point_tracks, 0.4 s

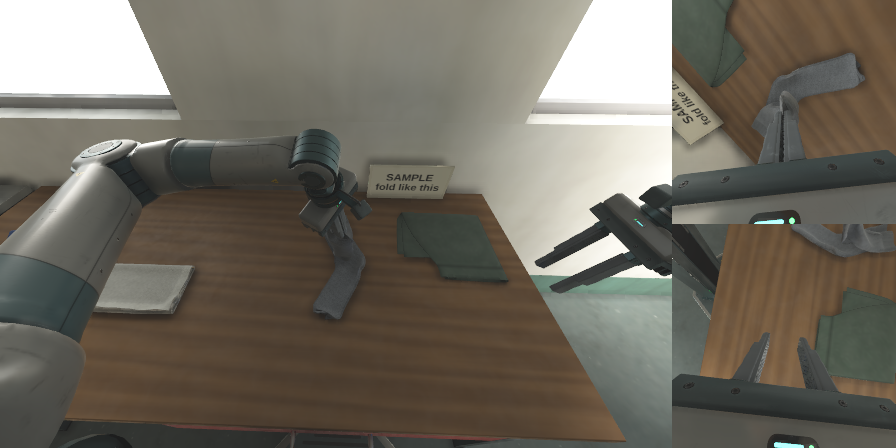R 428 100 493, -42 62 67, 4 -72 69, 46. L 10 16 605, 16 44 89, -55 78 -29, 2. Base. Head 2 46. Camera 1446, 0 -69 -72
0: (623.1, 238.3, 0.413)
1: (561.0, 288.4, 0.470)
2: (542.1, 259.6, 0.516)
10: (330.7, 205.1, 0.499)
11: (336.7, 233.4, 0.602)
12: (341.7, 226.1, 0.608)
base: (0.000, 0.000, 0.000)
head: (0.035, 0.803)

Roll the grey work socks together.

10: (331.5, 206.5, 0.498)
11: (337.4, 234.1, 0.602)
12: (341.7, 227.5, 0.607)
head: (0.038, 0.804)
